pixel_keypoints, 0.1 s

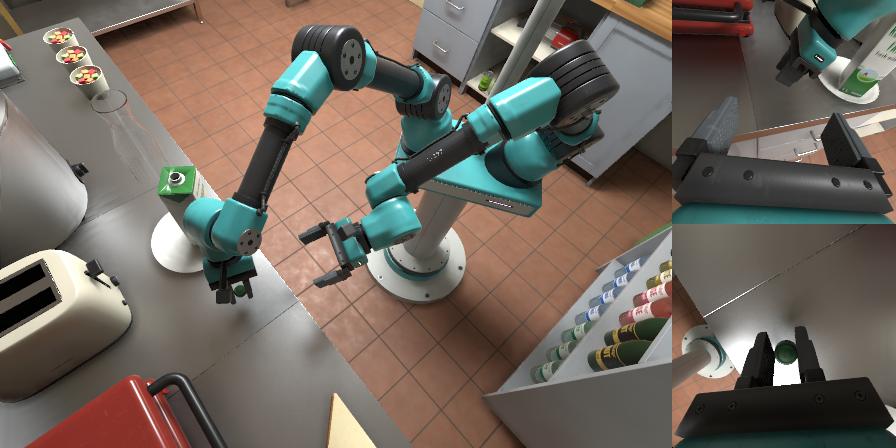R -209 148 769, 11 80 59, -93 30 -23, 26. L -47 74 737, -91 41 9, -33 -83 45, 94. Camera 808, 5 -50 -86

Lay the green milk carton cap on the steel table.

R390547527410603520401608528 L547529478485533479506606479
